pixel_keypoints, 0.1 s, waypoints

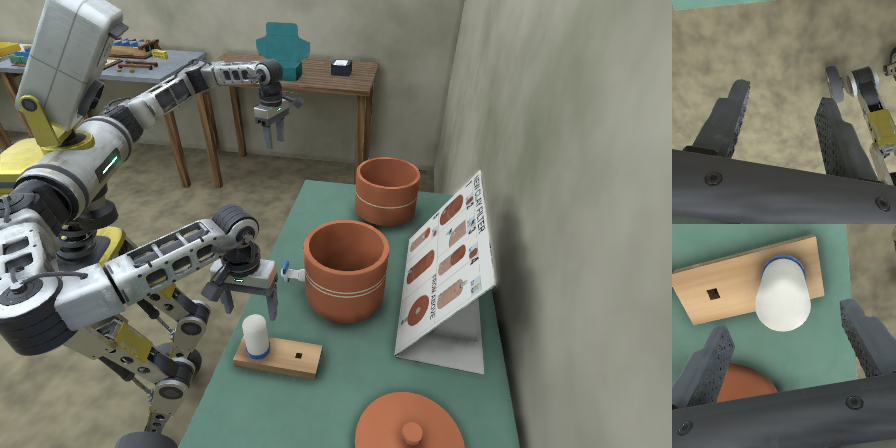R -169 170 785, -1 80 60, -98 -12 14, 80. L -191 -259 1234, -1 80 60, -48 53 -70, 50. Base. Camera 1585, 1 -80 -60

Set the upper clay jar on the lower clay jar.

R409589539441656536395645535 L435319500 B500500500
